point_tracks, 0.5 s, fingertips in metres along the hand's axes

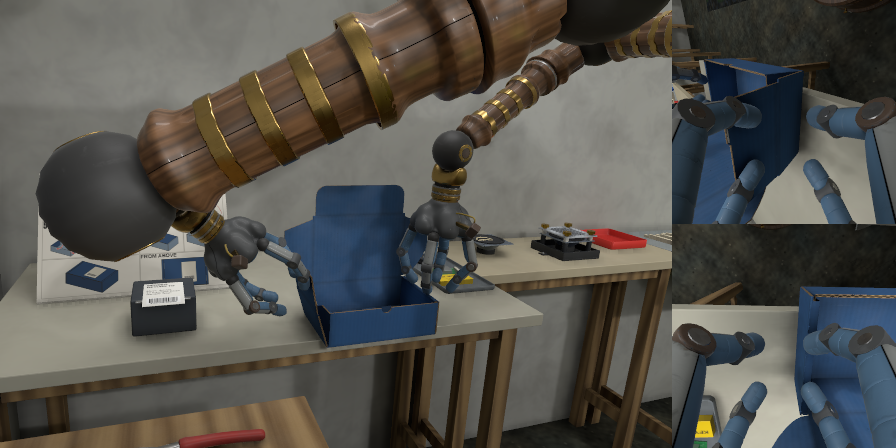R 210 122 1067, -10 96 25, -91 -19 38, 61, tips 0 -40 179, 40 0 179, 0 41 179, -41 0 179. L -97 125 940, 66 62 42, -23 70 -68, 70, tips 0 45 179, 45 0 179, 0 -45 179, -44 0 179. Base. Camera 457, 5 -97 -24
0: (439.6, 226.1, 1.037)
1: (450.0, 283.5, 1.052)
2: (413.3, 274.8, 1.082)
3 thumb: (0.000, -0.040, 0.179)
4 index: (0.040, 0.000, 0.179)
5 middle: (0.000, 0.041, 0.179)
6 ring: (-0.041, 0.000, 0.179)
10: (238.2, 250.5, 0.889)
11: (277.4, 307.0, 0.909)
12: (291.3, 270.1, 0.970)
13 thumb: (0.000, 0.045, 0.179)
14 index: (0.045, 0.000, 0.179)
15 middle: (0.000, -0.045, 0.179)
16 ring: (-0.044, 0.000, 0.179)
base: (0.000, 0.000, 0.000)

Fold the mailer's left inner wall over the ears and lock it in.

0: (439.0, 228.6, 1.037)
1: (449.6, 285.7, 1.052)
2: (413.0, 277.0, 1.083)
4 index: (0.052, 0.002, 0.183)
5 middle: (0.000, 0.041, 0.178)
6 ring: (-0.040, 0.000, 0.179)
10: (280.1, 252.4, 0.920)
11: (313.8, 309.5, 0.938)
12: (326.4, 274.6, 1.001)
16 ring: (-0.045, 0.000, 0.179)
